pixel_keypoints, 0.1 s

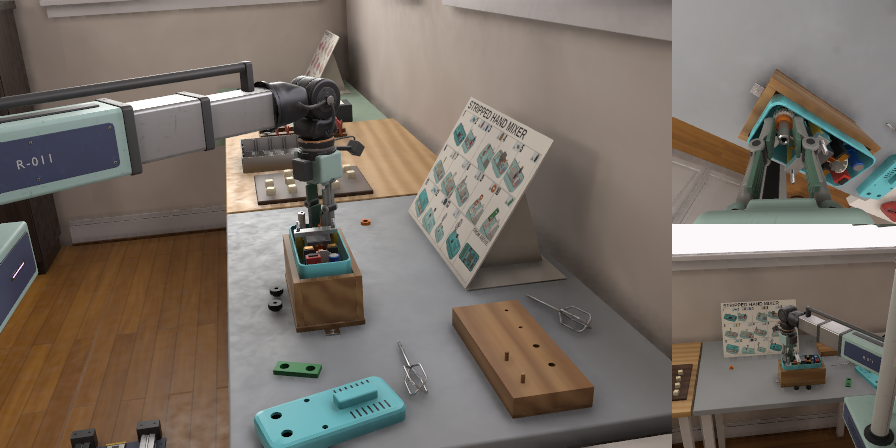R -26 -4 1231, 6 93 36, 69 22 -68, 22. Base. Camera 562, -5 -93 -36

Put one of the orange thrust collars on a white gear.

R481401500474491504496500496 B500500500
